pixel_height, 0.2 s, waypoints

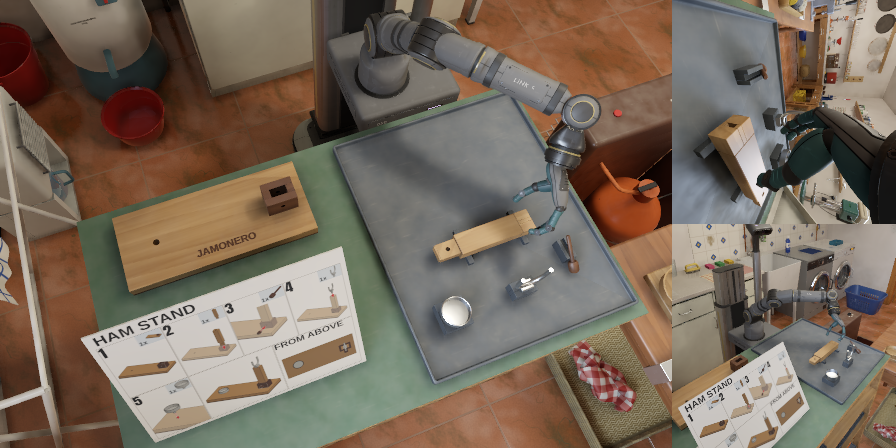R 395 988 438, -60 76 -23, 35 0 -94, 62, tips 13 2 105, 18 76 106, 3 76 105. Base. Camera 1087, 1 92 39, 100 -1 0

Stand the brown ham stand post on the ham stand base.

R520216090500500500500t500501500i500500500m500501500 B500500500
